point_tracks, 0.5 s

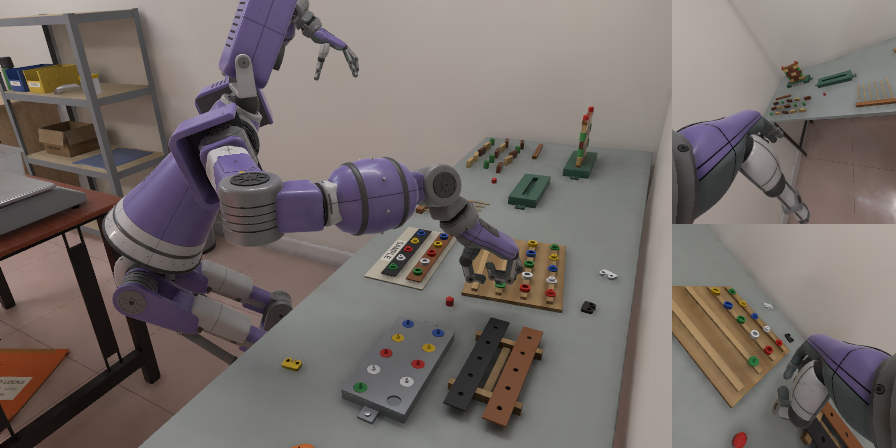R 273 109 871, 6 91 41, 99 0 -13, 5, tips 18 32 106, 18 62 108, 7 43 74, -10 40 66. L 0 -453 1489, 6 90 43, -99 11 -9, 96, tips 15 12 123, 21 -106 124, 4 -106 125, -13 -107 122. Camera 541, -6 -90 -43
0: (494.1, 223.1, 0.822)
1: (481.7, 284.6, 0.872)
2: (496.3, 284.8, 0.869)
3: (0.018, 0.032, 0.106)
4: (0.018, 0.062, 0.108)
5: (0.007, 0.043, 0.074)
6: (-0.010, 0.040, 0.066)
10: (332.5, 31.5, 1.437)
11: (316.0, 75.4, 1.484)
12: (353.9, 72.2, 1.494)
13: (0.015, 0.012, 0.123)
14: (0.021, -0.106, 0.124)
15: (0.004, -0.106, 0.125)
16: (-0.013, -0.107, 0.122)

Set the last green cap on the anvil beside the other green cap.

0: (507.4, 216.8, 0.859)
1: (494.9, 275.6, 0.912)
2: (509.0, 275.7, 0.909)
4: (0.019, 0.061, 0.108)
5: (0.007, 0.043, 0.073)
10: (332.4, 31.5, 1.437)
11: (316.0, 75.4, 1.483)
12: (353.8, 72.1, 1.494)
